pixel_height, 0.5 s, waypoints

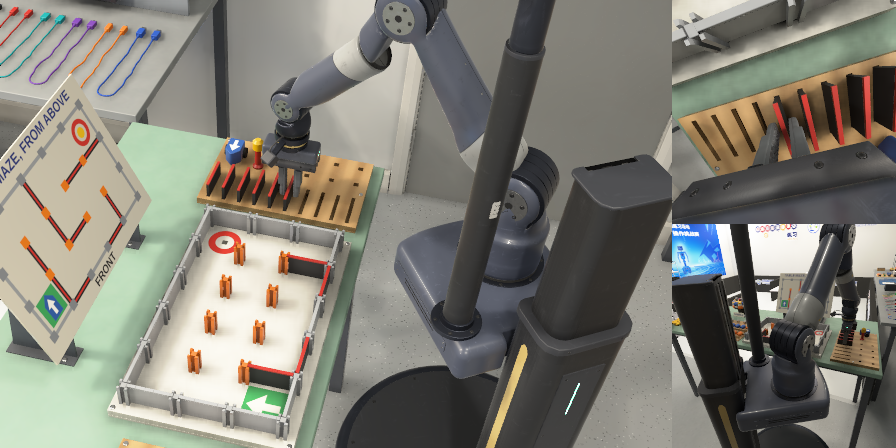R -19 1141 1317, 0 100 0, -98 0 21, 17. Base. Camera 1168, 5 68 73, 100 -7 0

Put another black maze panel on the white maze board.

R289186033500500500483 B500500500
